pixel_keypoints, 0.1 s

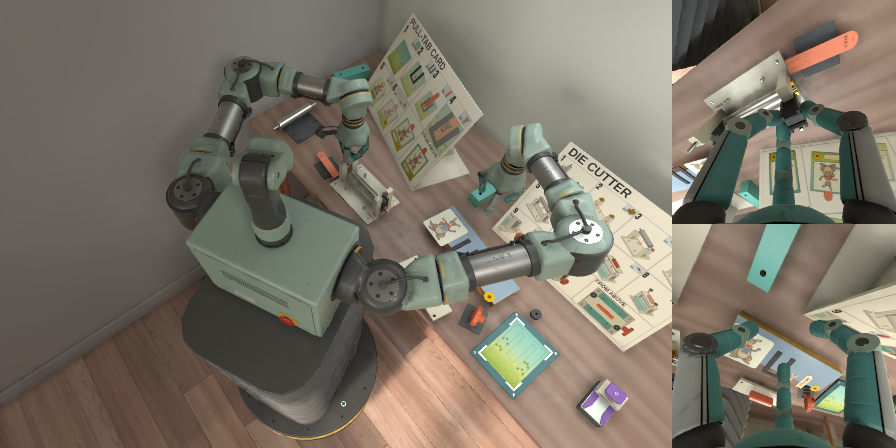R 429 -67 1155, 1 49 87, 54 73 -41, 66, tips 0 -41 146, 36 21 147, -35 20 147. L 46 -197 1243, 1 49 87, -62 -68 39, 14, tips 0 30 148, 7 -5 146, -6 -5 146. Base. Camera 1110, -1 -49 -87

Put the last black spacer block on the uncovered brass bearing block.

R670423500643443501667481498t500500500i500500500m500501500 L515369525512406521516412525t500495499i497502498m503502498 B500500500
